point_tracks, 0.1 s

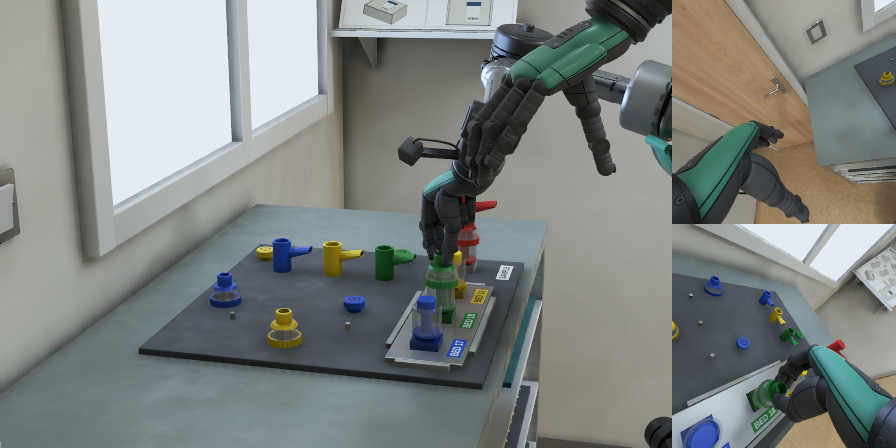R 146 39 1429, 1 95 30, -31 -28 91, 13, tips 15 33 124, 23 61 125, 6 61 125, -10 43 56, -22 42 51. L 188 -53 949, 2 96 28, 99 -5 10, 96, tips 15 12 123, 21 -106 124, 4 -106 125, -13 -107 122, -28 -104 102. Base. Camera 553, -2 -96 -28
0: (443.9, 166.7, 1.393)
1: (446.6, 255.7, 1.414)
2: (436.7, 248.2, 1.444)
3: (0.015, 0.033, 0.124)
4: (0.023, 0.061, 0.125)
5: (0.006, 0.061, 0.125)
6: (-0.010, 0.043, 0.056)
7: (-0.022, 0.042, 0.051)
10: (546.0, 31.3, 0.915)
11: (603.7, 161.9, 0.955)
12: (479.1, 168.0, 0.943)
13: (0.015, 0.012, 0.123)
14: (0.021, -0.106, 0.124)
15: (0.004, -0.106, 0.125)
16: (-0.013, -0.107, 0.122)
17: (-0.028, -0.104, 0.102)
base: (0.000, 0.000, 0.000)

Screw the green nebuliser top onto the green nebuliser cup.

0: (442.3, 167.3, 1.392)
1: (440.3, 254.9, 1.419)
2: (441.6, 250.0, 1.438)
3: (0.017, 0.052, 0.118)
4: (0.022, 0.050, 0.121)
5: (0.005, 0.051, 0.121)
7: (-0.021, 0.041, 0.051)
10: (545.5, 31.5, 0.915)
11: (603.2, 162.1, 0.955)
12: (478.6, 168.4, 0.943)
